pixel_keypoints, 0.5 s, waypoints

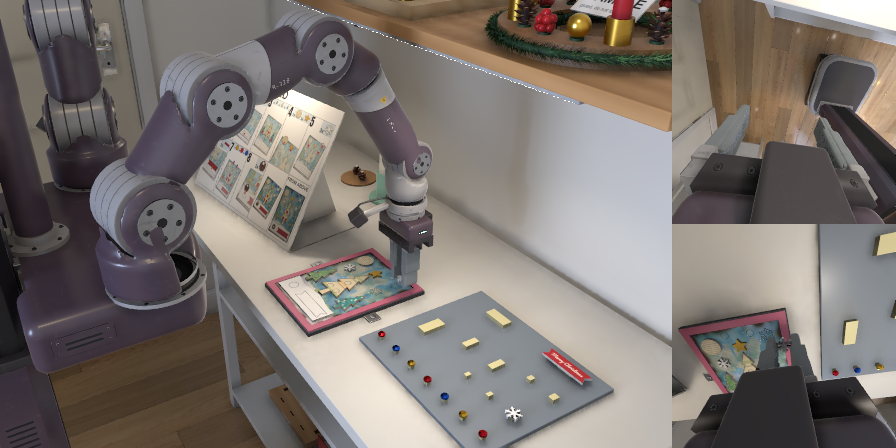R 121 88 1205, 3 88 48, 50 40 -77, 21. L -503 -109 1453, 3 88 48, 49 40 -77, 94. Base. Camera 1495, -3 -88 -48

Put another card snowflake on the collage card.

R561481524556563517562571530 L254343499271437500259410500 B500500501
